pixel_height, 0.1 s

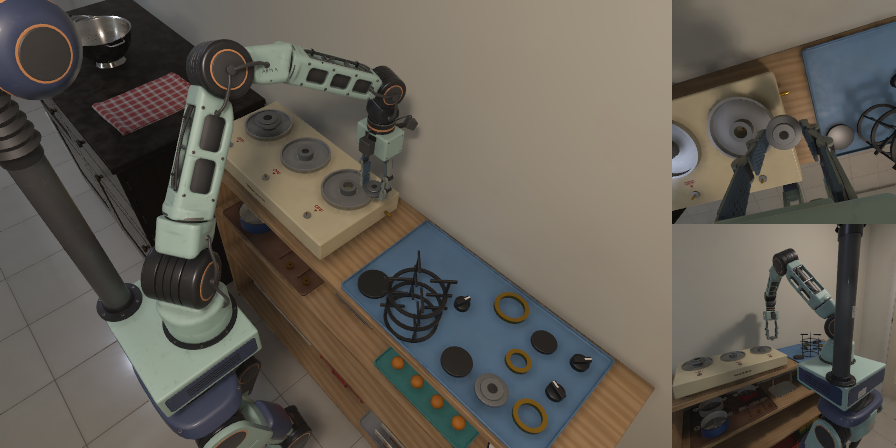R 103 808 827, -1 100 -2, 65 0 -76, 56. Base. Camera 980, 1 76 65, 100 -1 0

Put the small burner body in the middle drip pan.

R359175168500500500490 B500500500
